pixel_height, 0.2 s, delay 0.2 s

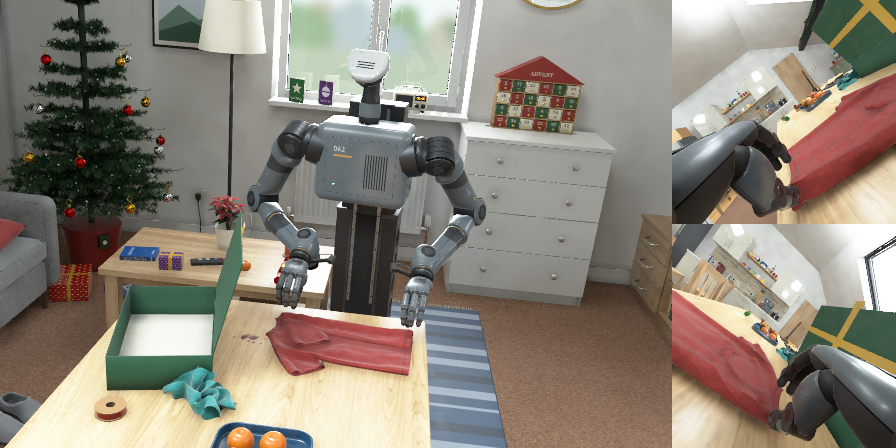R -60 865 1738, -11 86 -49, -19 -50 -84, 31, tips 17 23 123, 26 71 124, 6 71 124, -15 71 121. L 260 862 1669, -12 86 -50, 18 51 84, 32, tips 17 -23 124, 26 -71 125, 6 -71 125, -15 -71 121. Base. Camera 917, 2 34 94, 100 -7 0

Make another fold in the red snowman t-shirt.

R292293075500500500501t500500500i500500500m500500500r500500500 L407311077500500500501t500500500i500499500m500501500r500500500
